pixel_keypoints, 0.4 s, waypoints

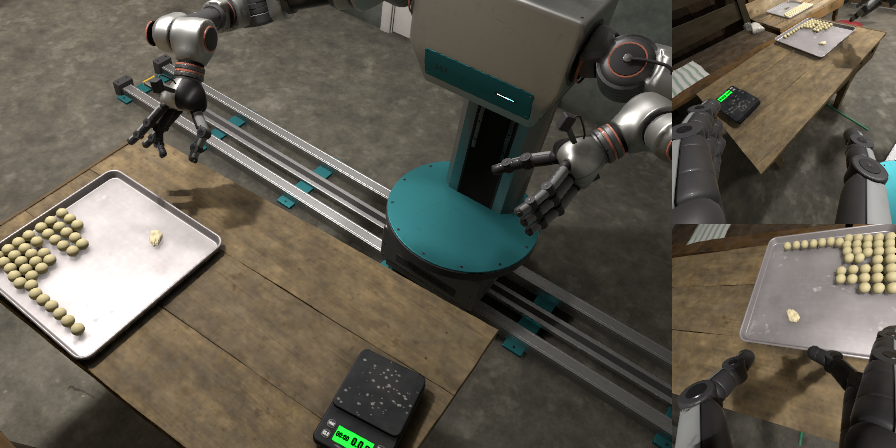R -325 -148 1239, -17 98 5, -92 -18 36, 57, tips 0 -41 145, 23 98 133, 0 33 147, -23 98 133. L 298 -54 1013, -85 46 26, -9 -60 79, 126, tips 0 76 145, 23 -74 147, 0 -74 147, -23 -74 147. Camera 1506, 3 -67 -74

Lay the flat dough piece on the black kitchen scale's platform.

R339360483342453497314441489t500508500i500505496m500496500r500505496 L744398500663416500691490500
